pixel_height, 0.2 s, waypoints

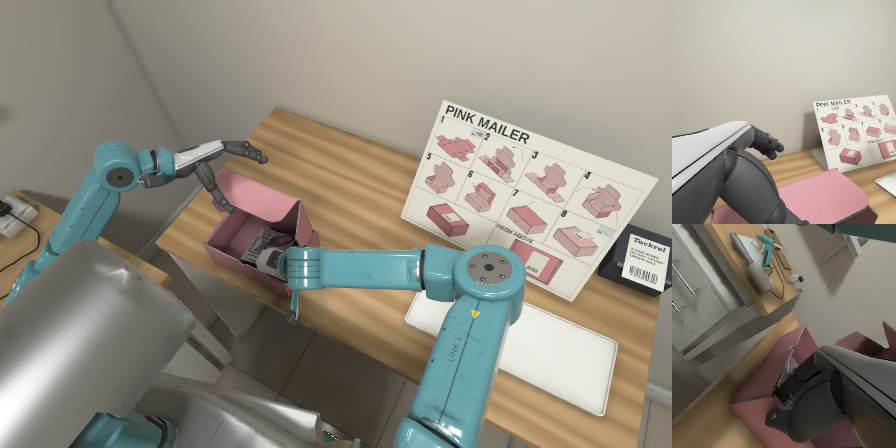R -153 799 401, 13 96 24, -87 0 49, 4, tips 15 33 124, 20 51 124, 5 52 126. L -212 620 511, 65 73 -19, -48 21 -85, 96, tips 15 12 123, 21 -106 124, 4 -106 125. Base. Camera 873, -5 83 55, 100 6 0

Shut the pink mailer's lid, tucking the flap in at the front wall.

R285273074500500500496t504533484i499481490m500485492 L245173271482500505485t500488502i500515501m500511501 B500500500
